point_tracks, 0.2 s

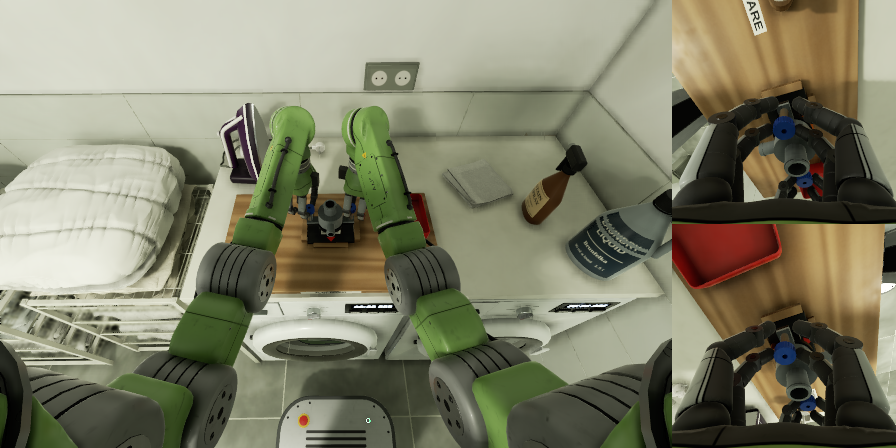R 57 -42 783, 0 58 81, -29 78 -56, 18, tips 18 -17 146, 18 18 146, -18 21 147, -18 -19 147. L -87 -47 785, 0 57 82, 30 -78 55, 14, tips 18 16 145, 18 -14 145, -18 -19 147, -18 20 147. Base. Head 0 54. Camera 743, 0 -58 -82
0: (359.8, 175.1, 0.685)
1: (358.3, 201.9, 0.793)
2: (354.6, 212.6, 0.772)
3: (0.018, -0.017, 0.146)
4: (0.018, 0.018, 0.146)
5: (-0.018, 0.021, 0.147)
6: (-0.018, -0.019, 0.147)
10: (297.9, 173.7, 0.687)
11: (304.7, 200.8, 0.795)
12: (300.1, 210.3, 0.776)
13: (0.018, 0.016, 0.145)
14: (0.018, -0.014, 0.145)
15: (-0.018, -0.019, 0.147)
16: (-0.018, 0.020, 0.147)
base: (0.000, 0.000, 0.000)
head: (-0.001, 0.950)

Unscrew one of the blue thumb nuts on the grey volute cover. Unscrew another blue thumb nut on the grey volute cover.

0: (359.6, 172.4, 0.689)
1: (355.5, 201.4, 0.793)
2: (357.5, 207.6, 0.781)
3: (0.018, -0.010, 0.144)
4: (0.018, 0.009, 0.143)
5: (-0.018, 0.007, 0.142)
6: (-0.018, -0.007, 0.142)
10: (297.6, 176.0, 0.682)
11: (301.1, 202.4, 0.791)
12: (303.3, 213.6, 0.769)
13: (0.018, 0.017, 0.147)
14: (0.018, -0.018, 0.147)
15: (-0.018, -0.017, 0.147)
16: (-0.018, 0.017, 0.147)
